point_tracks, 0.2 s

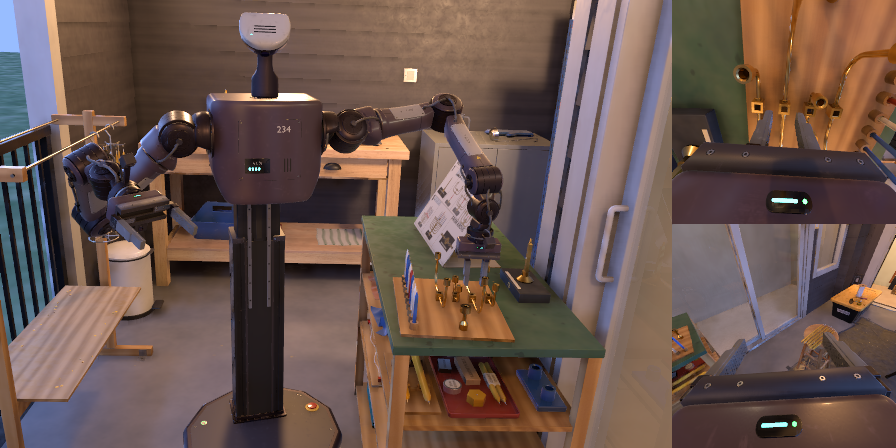R -328 21 1132, 72 54 -44, -62 21 -76, 110. L 378 156 1599, -4 95 32, -100 -5 3, 32. Base. Camera 725, 4 -94 -33
0: (130.6, 201.6, 1.185)
1: (192.5, 226.8, 1.181)
2: (136.1, 241.6, 1.082)
10: (478.1, 238.8, 1.560)
11: (463.5, 279.5, 1.599)
12: (482.6, 280.4, 1.598)
base: (0.000, 0.000, 0.000)

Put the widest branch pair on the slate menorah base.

0: (130.8, 201.5, 1.185)
1: (192.7, 226.7, 1.181)
2: (136.2, 241.6, 1.082)
10: (477.1, 246.7, 1.567)
11: (462.6, 287.0, 1.607)
12: (481.6, 287.9, 1.605)
